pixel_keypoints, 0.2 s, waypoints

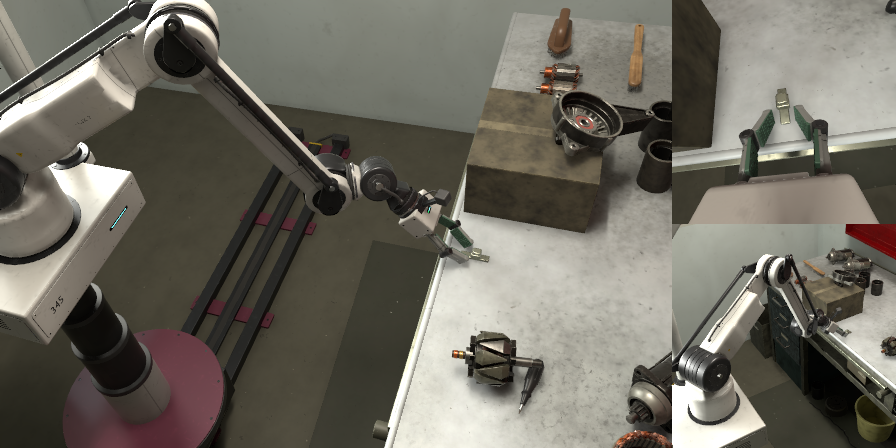R 269 55 1371, 75 59 30, -33 73 -59, 32. Camera 1107, -10 -65 -75

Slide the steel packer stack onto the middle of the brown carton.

R586487499626532493625542507
